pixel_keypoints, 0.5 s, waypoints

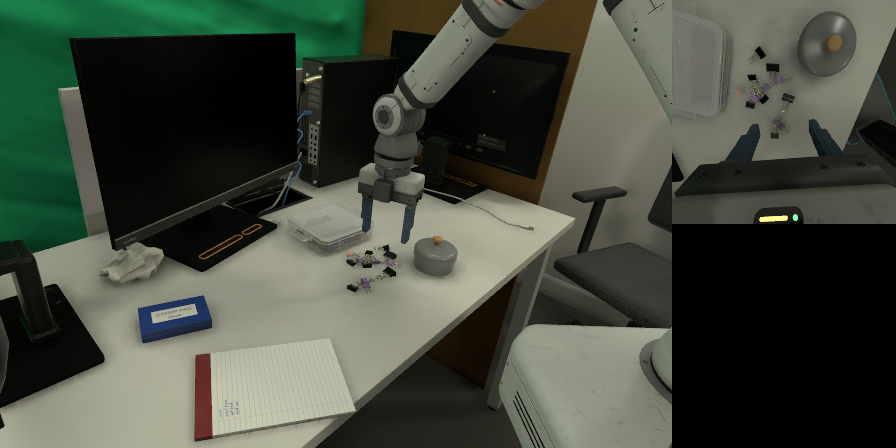R 95 13 877, -5 89 45, 88 26 -40, 70. Camera 1250, 6 -89 -45

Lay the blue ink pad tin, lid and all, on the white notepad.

R479436424456511449498547407
